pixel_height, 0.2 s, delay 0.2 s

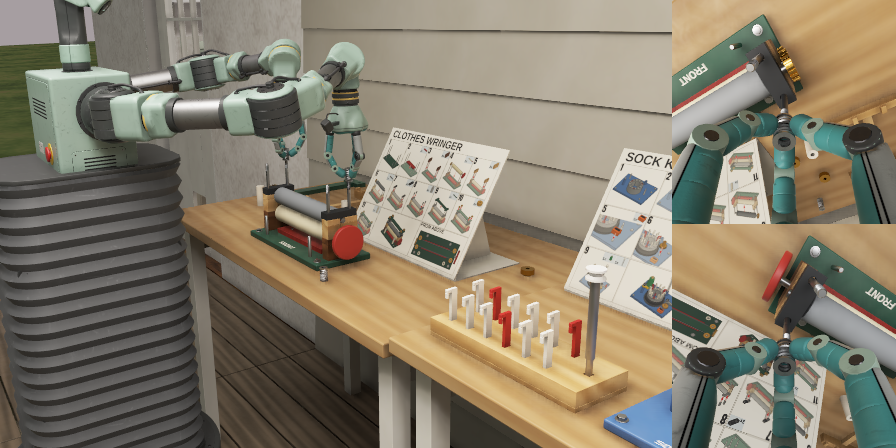R 18 353 1624, 2 100 -3, -52 3 85, 12, tips 0 -14 146, 12 7 146, -12 7 146. L -141 352 1879, -4 100 0, -53 -2 85, 12, tips 0 14 146, 13 -7 146, -12 -6 146. Base. Camera 566, -1 28 96, 100 3 0

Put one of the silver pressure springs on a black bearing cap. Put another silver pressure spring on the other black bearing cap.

R348174205500500500488t500509496i488494494m512494494 L285154206500500500488t500489495i488508493m511507495 B500500500
